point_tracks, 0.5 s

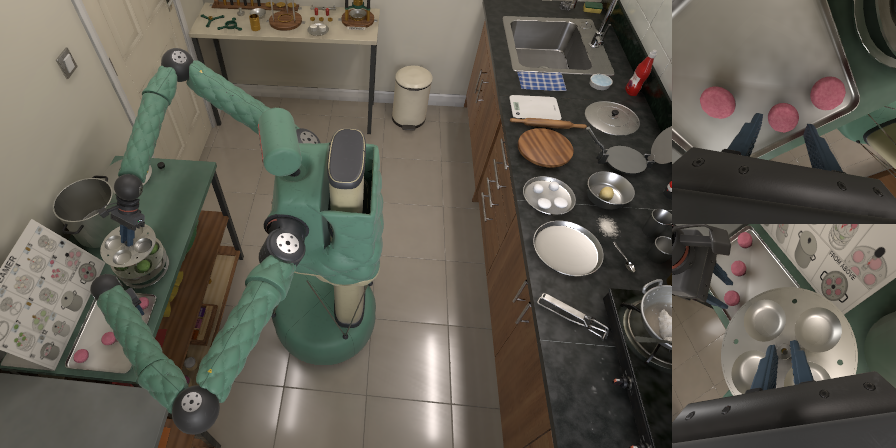R -736 60 1625, -22 87 44, -87 -38 31, 19. L -702 322 1587, 2 60 80, 76 -53 37, 58. Base. Camera 2274, -2 -60 -80
0: (127.0, 209.8, 1.573)
1: (130.1, 242.1, 1.619)
2: (122.1, 237.8, 1.631)
10: (116.9, 300.5, 1.490)
11: (141.3, 309.9, 1.601)
12: (120.2, 323.6, 1.572)
base: (0.000, 0.000, 0.000)

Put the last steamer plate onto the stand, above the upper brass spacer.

0: (128.3, 211.5, 1.580)
1: (129.3, 242.6, 1.629)
2: (125.1, 240.3, 1.636)
10: (117.0, 300.1, 1.490)
11: (141.4, 309.6, 1.601)
12: (120.3, 323.3, 1.572)
